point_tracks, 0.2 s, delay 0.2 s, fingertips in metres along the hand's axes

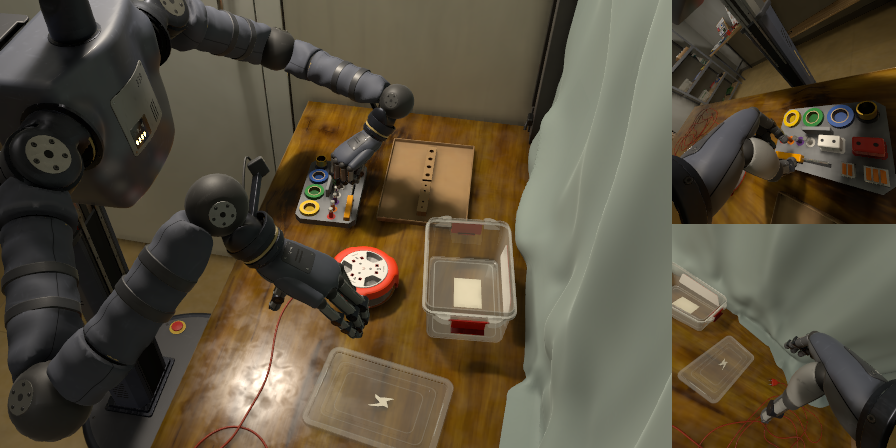R -25 115 923, 4 70 72, 98 11 -16, 96, tips 15 -12 123, 21 106 124, 4 106 125, -13 107 122, -28 104 102. L 27 -98 1556, -1 72 70, 90 -30 32, 14, tips 15 -26 124, 15 -67 126, 6 -43 74, -10 -40 67, -21 -39 60. Base. Camera 1123, -4 -70 -72
0: (310.9, 248.6, 0.837)
1: (274.7, 302.5, 0.932)
2: (358.6, 313.7, 0.913)
3 thumb: (0.015, -0.012, 0.123)
4 index: (0.021, 0.106, 0.124)
5 middle: (0.004, 0.106, 0.125)
6 ring: (-0.013, 0.107, 0.122)
7 little: (-0.028, 0.104, 0.102)
10: (347.8, 137.8, 1.472)
11: (353.4, 178.1, 1.561)
12: (340.0, 182.2, 1.550)
13 thumb: (0.015, -0.026, 0.124)
14 index: (0.015, -0.067, 0.126)
15 middle: (0.006, -0.043, 0.074)
16 ring: (-0.010, -0.040, 0.067)
17 little: (-0.021, -0.039, 0.060)
base: (0.000, 0.000, 0.000)

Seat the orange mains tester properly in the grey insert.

0: (310.9, 248.6, 0.837)
1: (274.7, 302.6, 0.932)
2: (358.7, 313.8, 0.914)
10: (348.8, 141.8, 1.462)
11: (354.8, 183.0, 1.549)
12: (339.9, 184.4, 1.545)
13 thumb: (0.014, -0.026, 0.124)
15 middle: (0.007, -0.043, 0.074)
base: (0.000, 0.000, 0.001)
